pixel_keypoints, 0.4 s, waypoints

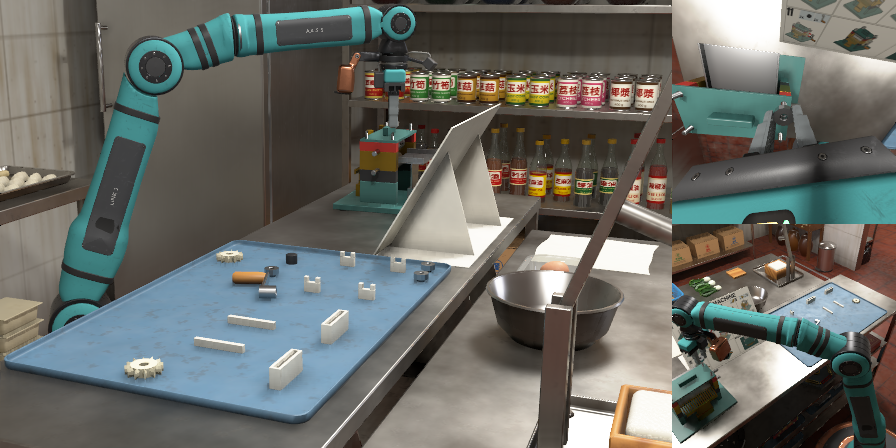R 133 -241 2087, 0 97 24, 0 24 -97, 25. Base. Camera 495, 0 -97 -25

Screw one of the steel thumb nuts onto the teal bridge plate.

R556270500555346495556348506 B500500500
